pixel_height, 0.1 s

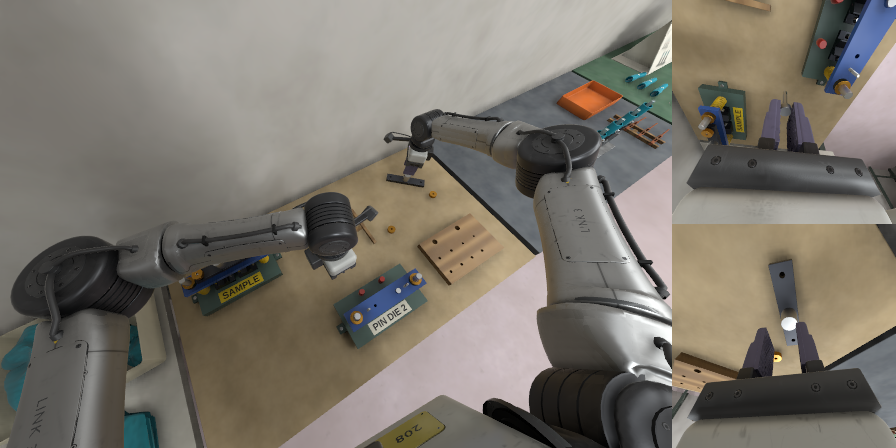R 262 614 548, -2 100 -1, 22 1 98, 30. L -9 469 154, 0 100 1, 51 1 -86, 12. Base. Head -24 62. Camera 700, 0 89 46, 100 0 0

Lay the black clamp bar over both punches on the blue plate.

R408169066500501498500 L331260231500500500488 B500500500
